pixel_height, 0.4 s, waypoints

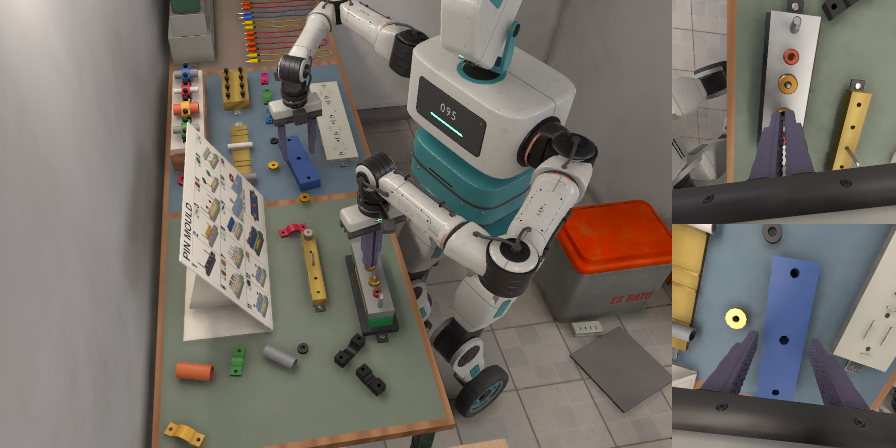R -103 1056 1266, 0 100 0, 93 0 36, 66. L 76 1014 847, 0 100 0, -91 0 -41, 5. Base. Camera 1110, 0 73 69, 100 0 0

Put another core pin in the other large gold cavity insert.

R297151054 L369259095500500500515 B500500500
